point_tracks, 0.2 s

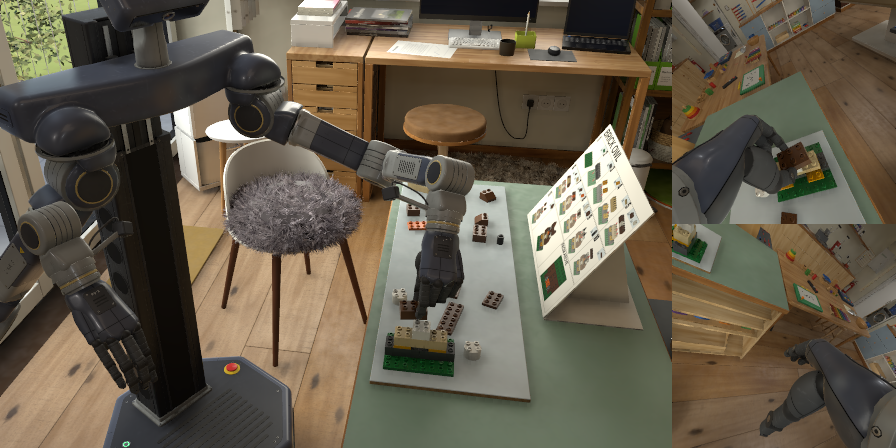R -330 215 1018, 0 86 52, 76 33 -55, 96, tips 15 -12 123, 21 106 124, 4 106 125, -13 107 122, -28 104 102. L 149 146 1156, -18 84 51, 1 -52 85, 15, tips 15 -25 124, 15 -66 125, 6 -44 63, -10 -42 56, -22 -42 51. Base. Camera 1601, 0 -86 -51
0: (111.8, 298.5, 0.956)
1: (104.6, 343.1, 1.050)
2: (147.7, 376.1, 0.986)
3: (0.015, -0.012, 0.123)
4: (0.021, 0.106, 0.124)
5: (0.004, 0.106, 0.125)
6: (-0.013, 0.107, 0.122)
7: (-0.028, 0.104, 0.102)
10: (435.6, 249.5, 1.094)
11: (417.0, 298.2, 1.171)
12: (419.0, 310.5, 1.141)
13: (0.015, -0.025, 0.124)
14: (0.015, -0.066, 0.125)
15: (0.006, -0.044, 0.063)
16: (-0.010, -0.042, 0.056)
17: (-0.022, -0.042, 0.051)
base: (0.000, 0.000, 0.000)

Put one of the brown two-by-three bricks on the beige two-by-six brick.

0: (111.7, 298.5, 0.956)
1: (104.6, 343.2, 1.050)
2: (147.6, 376.1, 0.986)
10: (422.3, 255.0, 1.095)
11: (405.5, 305.0, 1.167)
12: (405.0, 312.1, 1.150)
13: (0.016, -0.044, 0.120)
14: (0.018, -0.049, 0.120)
17: (-0.021, -0.042, 0.051)
